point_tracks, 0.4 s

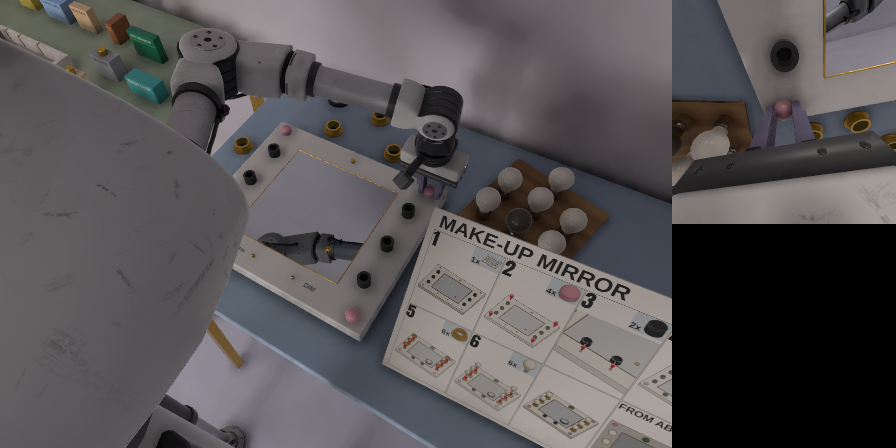R 186 -68 921, 12 46 88, -85 -41 33, 23. Base. Camera 787, -6 -55 -83
0: (433.5, 152.1, 0.816)
1: (439.4, 192.5, 0.914)
2: (419.6, 184.2, 0.928)
base: (0.000, 0.000, 0.000)

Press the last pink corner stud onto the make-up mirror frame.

0: (433.6, 151.6, 0.815)
1: (445.4, 194.7, 0.909)
2: (413.9, 181.5, 0.932)
